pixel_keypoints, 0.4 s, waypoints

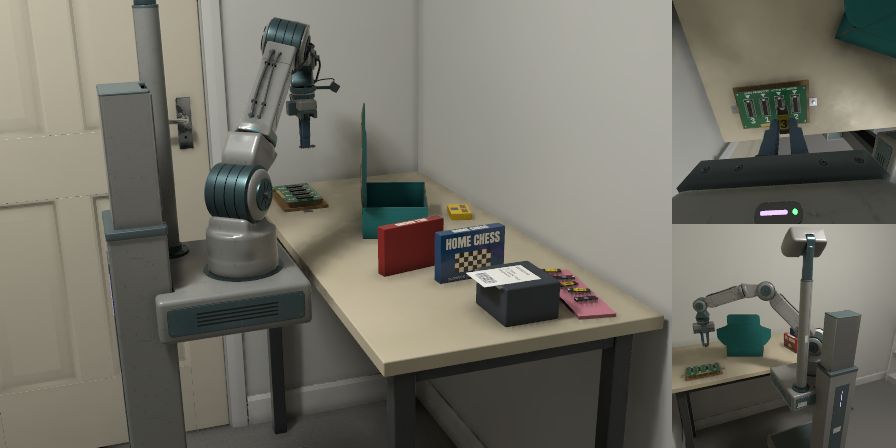R -84 -222 2231, 3 95 30, 28 28 -92, 13. Base. Camera 635, -3 -95 -30

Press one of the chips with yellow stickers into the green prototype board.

R454343540456405536457407542 B500500500
